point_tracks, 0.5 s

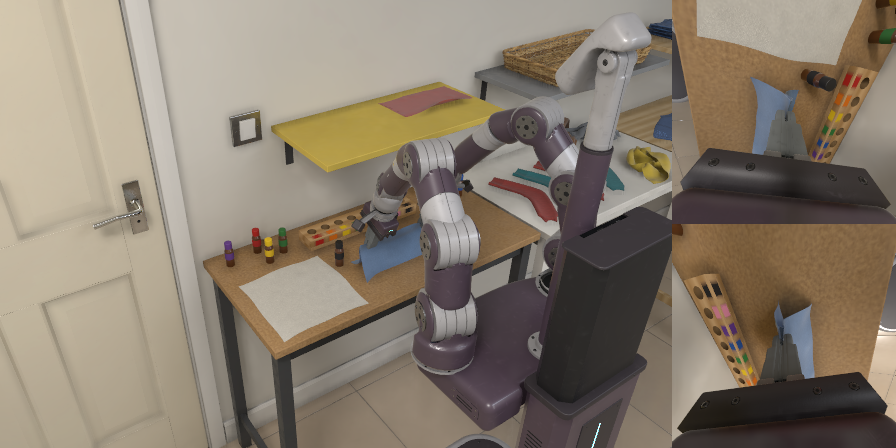R 246 -7 1708, -19 62 76, 51 73 -46, 2. L 93 48 1627, -18 62 76, -51 -72 47, 2. Base. Camera 1027, -2 -84 -54
0: (437.2, 192.3, 1.617)
1: (421.1, 217.6, 1.713)
2: (425.6, 223.3, 1.703)
10: (380.9, 212.3, 1.536)
11: (367.8, 238.0, 1.633)
12: (372.3, 244.1, 1.622)
base: (0.000, 0.000, 0.000)

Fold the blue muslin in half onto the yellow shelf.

0: (443.6, 184.3, 1.582)
1: (425.2, 208.1, 1.682)
2: (429.5, 214.0, 1.674)
10: (386.2, 204.1, 1.502)
11: (370.9, 228.5, 1.601)
12: (375.1, 234.8, 1.592)
